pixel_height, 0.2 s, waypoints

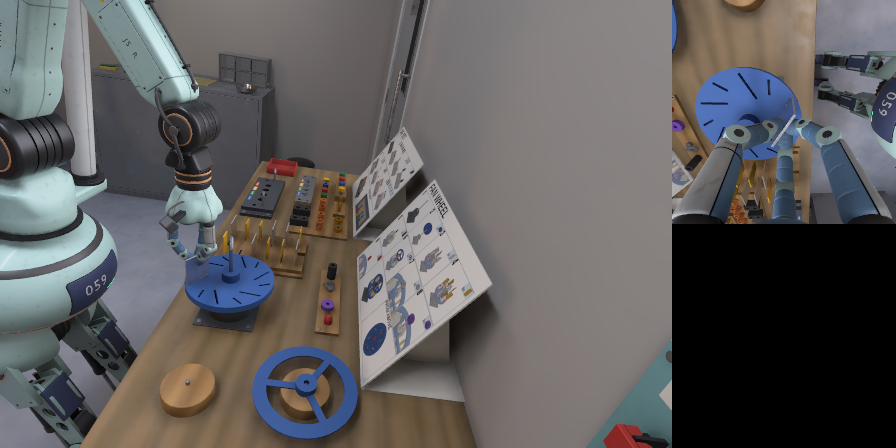R -207 429 597, 1 100 -2, -80 2 60, 0, tips 0 -8 147, 5 5 146, -5 5 146. Base. Camera 569, 7 47 88, 99 -14 0

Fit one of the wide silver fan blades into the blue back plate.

R196258135500500500521t500522486i476485480m524485480
